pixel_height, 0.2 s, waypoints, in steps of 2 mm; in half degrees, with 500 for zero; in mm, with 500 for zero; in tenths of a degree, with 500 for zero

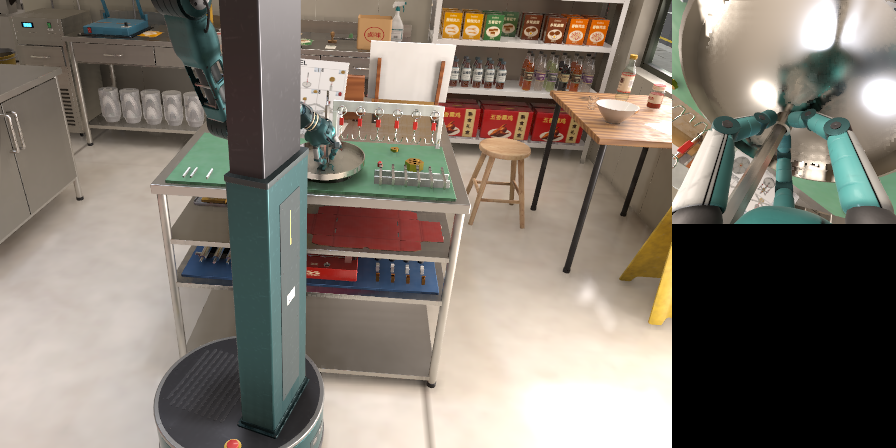R -10 691 1680, 19 89 41, -97 23 -6, 19, tips 0 -18 152, 12 7 151, -18 10 153. Base. Camera 1558, 2 49 87, 100 -4 0

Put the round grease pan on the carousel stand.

R324158431501500500486t500501500i499500500m502499500 B500500500
